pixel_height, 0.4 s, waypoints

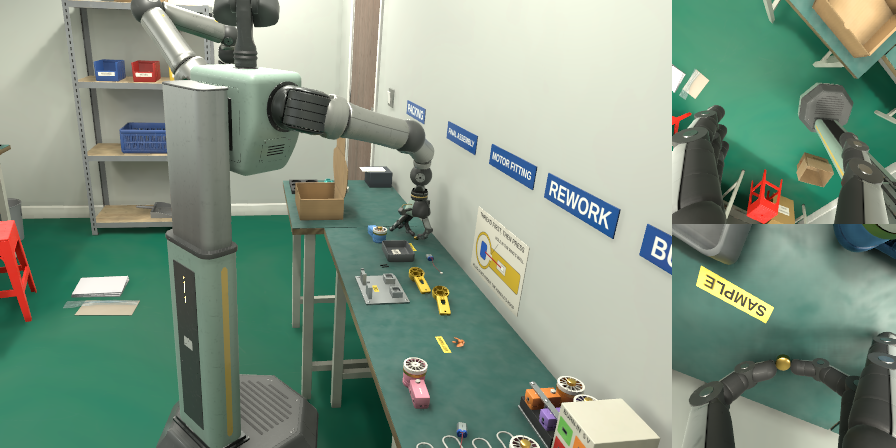R 319 720 1806, 1 100 0, -68 1 73, 14, tips 0 -17 129, 23 99 132, 0 14 131, -23 98 133. L -388 352 2048, 0 100 0, 71 0 -71, 126, tips 0 76 145, 23 -74 147, 0 -74 147, -23 -74 147. Base. Camera 727, 1 35 94, 100 -4 0

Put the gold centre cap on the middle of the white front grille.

R415236008500500500493t500501499i500504496m500496499r500504496 B500500500
